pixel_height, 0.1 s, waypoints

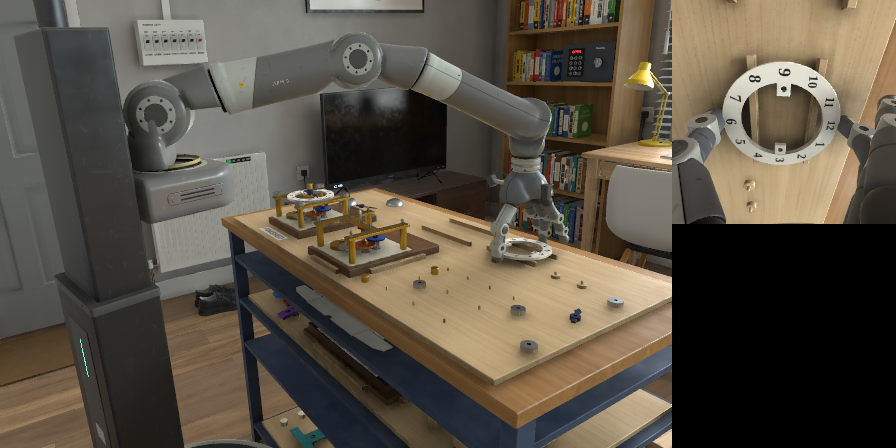R 405 425 1137, 1 100 1, 86 -2 52, 126, tips 0 -78 176, 30 108 170, 0 71 178, -30 108 170. Base. Camera 461, -1 30 95, 100 5 0

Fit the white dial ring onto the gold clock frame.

R512228074500500500486t500517502i500500500m500475501r500492505 B500500500
